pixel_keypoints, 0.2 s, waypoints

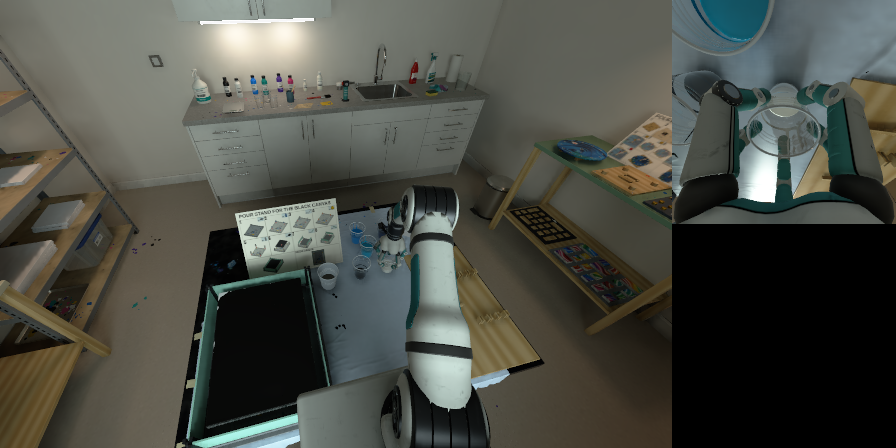R 229 153 1115, 0 72 70, 85 36 -38, 61, tips 0 -38 146, 36 -12 146, 23 32 146, -22 31 146, -36 -12 146. Base. Camera 961, 0 -72 -70

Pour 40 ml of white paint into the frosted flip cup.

R555524501544547499558557503t500505499i492503497m495492498r505494498l508503498 B500500500
